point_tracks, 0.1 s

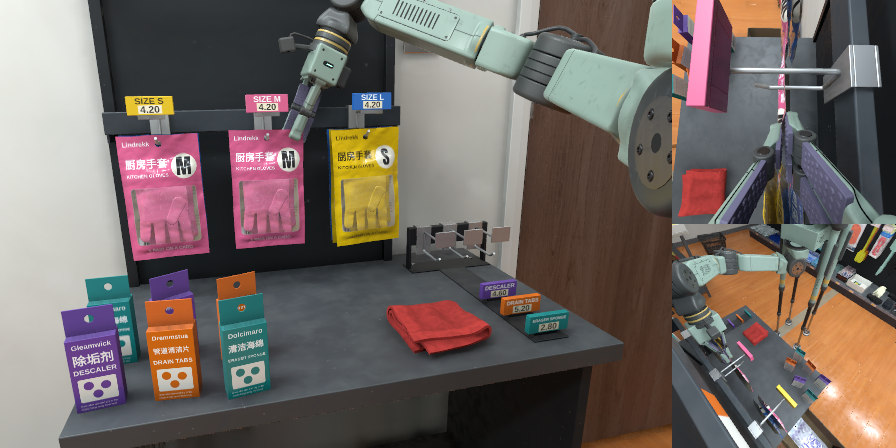R -71 -167 821, -40 91 15, -24 -26 93, 1. Base. Camera 1056, -2 -97 -26
0: (321.8, 65.5, 0.804)
1: (296.5, 130.2, 0.811)
2: (294.5, 129.3, 0.831)
base: (0.000, 0.000, 0.000)

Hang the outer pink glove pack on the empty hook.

0: (321.7, 65.9, 0.806)
1: (295.5, 130.3, 0.820)
2: (293.7, 128.8, 0.839)
